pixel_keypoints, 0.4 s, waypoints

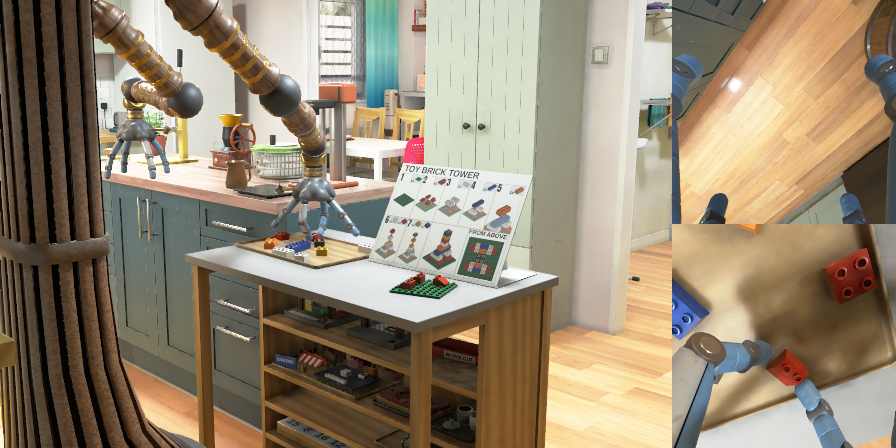R -68 30 2497, 0 98 19, 48 -17 86, 41, tips 0 -30 179, 146 0 158, 0 30 179, -146 0 158. L -684 -181 2769, 0 98 19, 64 14 -76, 195, tips 0 110 179, 110 0 179, 0 -110 179, -110 0 179. Base. Camera 529, 0 -98 -19

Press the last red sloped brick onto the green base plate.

R477456500473516502481511498t500507500i499500500m500492500r500500500 L301368500317425500289416500 B500500500
